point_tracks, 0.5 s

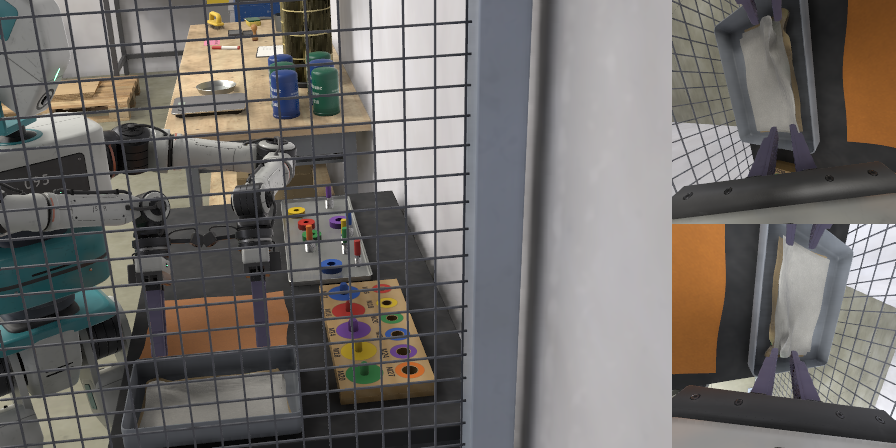R -319 228 1582, 10 99 -11, 7 -12 -99, 22. L -133 212 1597, 9 99 -11, -7 11 99, 22. Base. Camera 1756, -5 -92 -40
0: (153.6, 282.7, 1.595)
1: (160.0, 348.6, 1.603)
2: (156.9, 349.2, 1.561)
10: (256.7, 273.5, 1.610)
11: (262.3, 338.8, 1.618)
12: (262.1, 339.2, 1.576)
base: (0.000, 0.000, 0.000)

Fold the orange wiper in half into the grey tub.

0: (141.1, 265.0, 1.574)
1: (150.8, 330.4, 1.592)
2: (151.2, 331.8, 1.550)
10: (242.7, 249.3, 1.615)
11: (251.8, 313.0, 1.633)
12: (254.9, 314.0, 1.592)
